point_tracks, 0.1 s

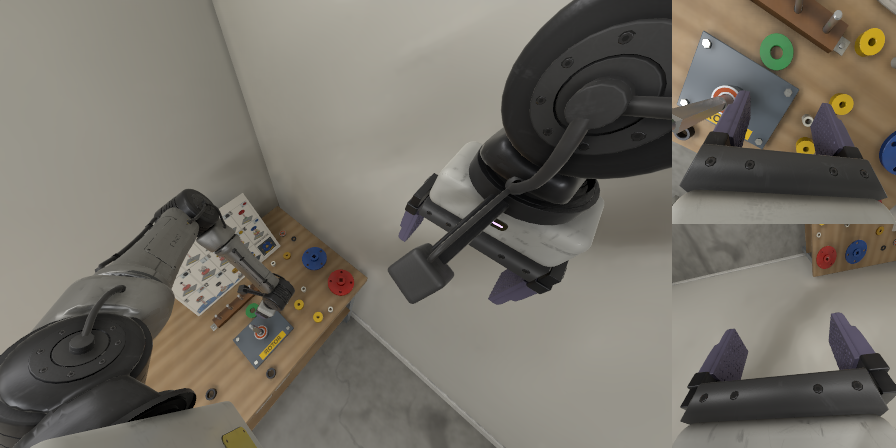R 126 29 242, 0 55 83, -74 -56 37, 94. L -249 287 829, -45 43 78, 35 -72 60, 70. Base. Camera 961, 0 -55 -83
0: (539.4, 163.0, 0.142)
1: (510.6, 286.5, 0.221)
2: (408.4, 220.8, 0.263)
10: (273.8, 296.7, 0.735)
11: (272.1, 291.6, 0.856)
12: (258.9, 314.9, 0.802)
base: (0.000, 0.000, 0.000)

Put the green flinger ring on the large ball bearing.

0: (539.1, 163.2, 0.143)
1: (510.4, 286.7, 0.221)
2: (408.3, 221.0, 0.264)
10: (260.2, 295.1, 0.743)
11: (266.0, 291.4, 0.867)
12: (250.4, 313.3, 0.816)
